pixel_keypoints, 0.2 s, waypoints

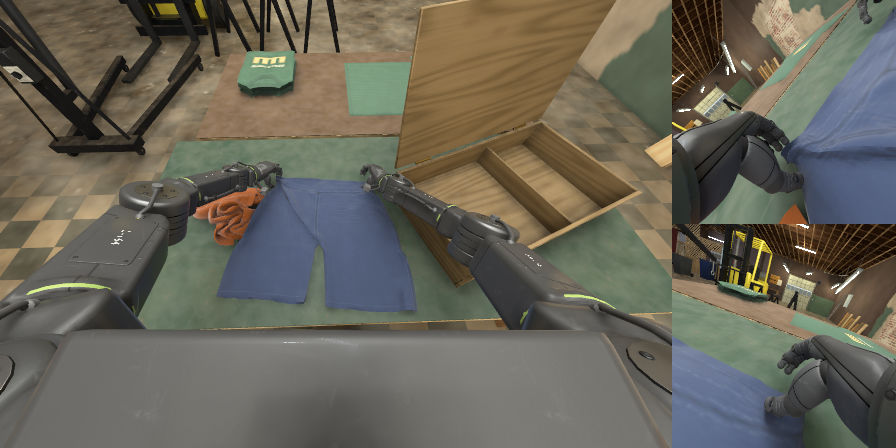R 102 -167 841, -42 17 89, 5 -98 21, 40, tips 12 13 105, 20 65 105, 5 66 105, -8 34 56, -17 32 50. L -226 -167 844, 11 28 96, -41 89 -21, 39, tips 13 -13 105, 18 -65 105, 3 -65 105, -11 -66 102, -23 -67 92. Base. Head 0 60. Camera 673, 0 -50 -87

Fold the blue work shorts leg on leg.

R545414499526445498526419501t500500500i500500500m500501500r500500500l500501499 L426407499435445498443421500t500501500i500500500m500500500r500500500l500500500 B500500500 E500497
